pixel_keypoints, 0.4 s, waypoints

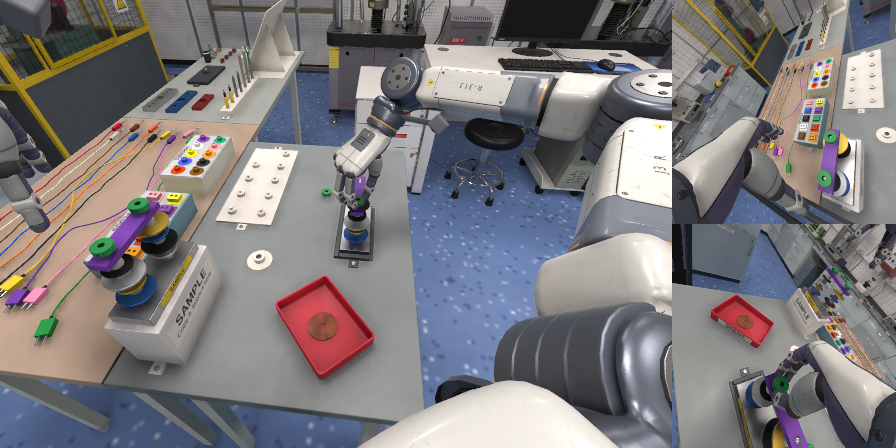R 46 -51 624, 1 72 70, -83 40 -40, 18, tips 15 31 124, 24 63 125, 6 64 125, -10 43 56, -22 42 51. L -327 -37 337, 0 71 70, 58 57 -58, 96, tips 15 12 123, 21 -106 124, 4 -106 125, -13 -107 122, -28 -104 102. Base. Head -36 45. Camera 538, 0 -71 -70

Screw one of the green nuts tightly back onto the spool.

R525381499527459492516462509t501515495i498492497m499492496r500500500l501499501 L120275502202492501200411501 B500500500 E502500
